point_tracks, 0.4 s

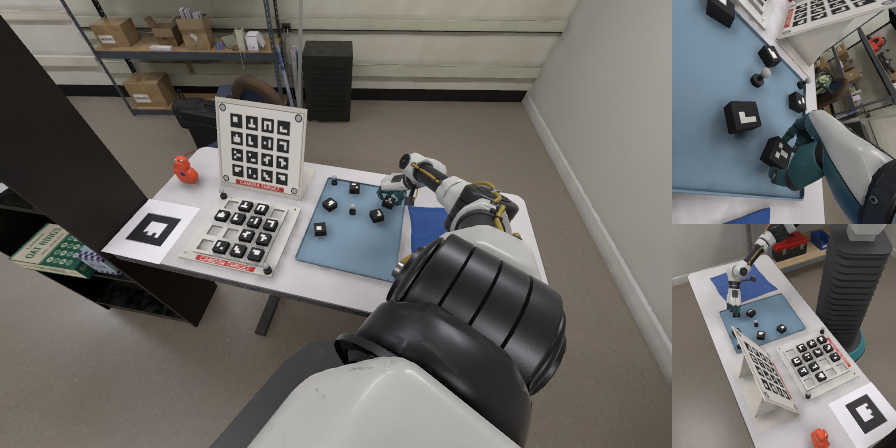R 196 -88 968, 10 47 88, -87 -39 30, 28, tips 15 17 124, 15 76 125, 7 43 74, -10 40 66, -21 39 60. Base. Head -50 51. Camera 732, 0 -62 -78
0: (391.2, 179.1, 0.862)
1: (394.4, 201.5, 0.960)
2: (382.3, 196.8, 0.975)
3: (0.015, 0.017, 0.124)
4: (0.015, 0.076, 0.125)
5: (0.007, 0.043, 0.074)
6: (-0.010, 0.040, 0.066)
7: (-0.021, 0.039, 0.060)
base: (0.000, 0.000, 0.000)
head: (-0.874, 0.891)

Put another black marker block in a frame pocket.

0: (391.0, 179.4, 0.863)
1: (391.7, 200.7, 0.964)
2: (384.7, 198.0, 0.973)
3: (0.015, 0.025, 0.124)
4: (0.016, 0.066, 0.124)
5: (0.007, 0.043, 0.073)
7: (-0.021, 0.039, 0.059)
